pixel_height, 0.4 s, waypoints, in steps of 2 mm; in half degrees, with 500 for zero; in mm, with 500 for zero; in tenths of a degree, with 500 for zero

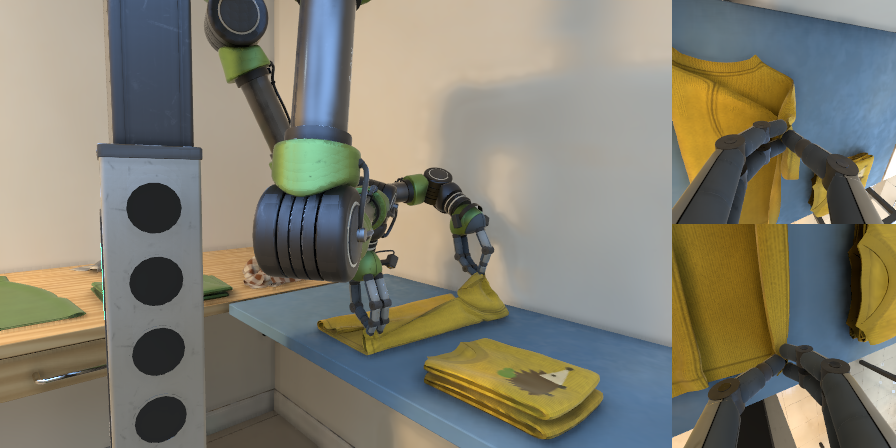R 73 283 785, 20 94 -27, 54 -34 -77, 0, tips 0 -7 145, 12 4 147, -12 5 147. L 332 218 988, 19 94 -28, 52 -34 -78, 0, tips 0 6 145, 12 -6 147, -12 -4 147. Base. Camera 1133, 0 12 99, 100 -2 0

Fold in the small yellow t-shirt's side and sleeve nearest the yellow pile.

R367324424493500495501t500526485i500478488m500478488 L465272450494500495500t500474484i500522488m500521488 B500500500
